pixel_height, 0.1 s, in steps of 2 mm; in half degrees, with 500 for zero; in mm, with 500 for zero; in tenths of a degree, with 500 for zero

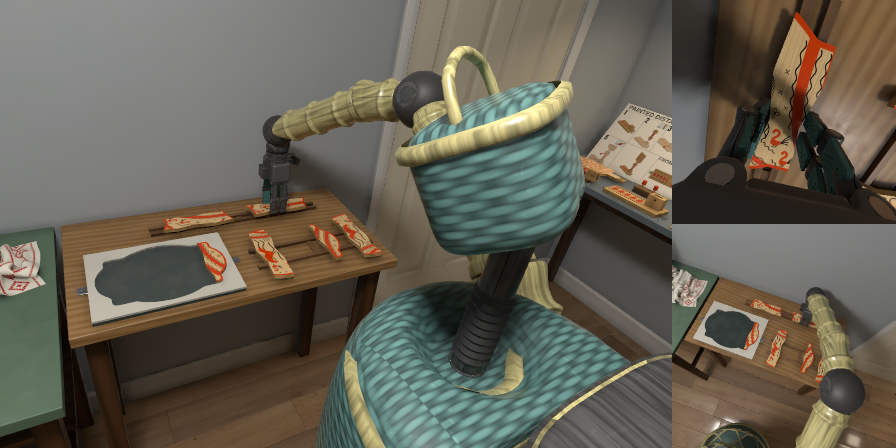R -105 698 1205, 0 100 1, 48 1 -88, 46. Base. Camera 1516, 6 53 85, 99 -12 0

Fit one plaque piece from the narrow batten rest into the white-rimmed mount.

R272197418500497500496 B500500500
